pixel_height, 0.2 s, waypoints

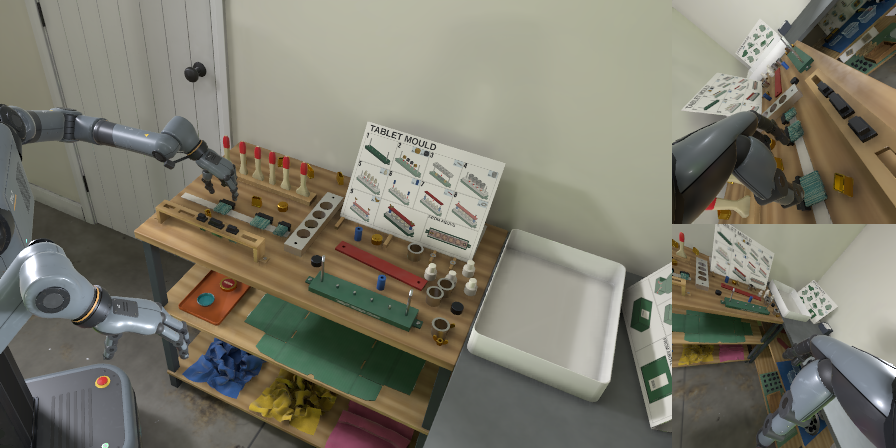R -271 824 621, 0 100 0, 95 0 32, 96, tips 17 -13 122, 29 106 123, 6 107 125, -18 107 121. L -261 1072 1372, 11 98 14, -96 7 29, 40, tips 17 -7 124, 27 -84 125, 6 -44 75, -13 -40 67. Base. Camera 1161, 4 65 76, 100 -7 0

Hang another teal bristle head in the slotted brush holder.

R145345336 L225188080473500513501t500500500i500500500m500500500r500500499 B500500500
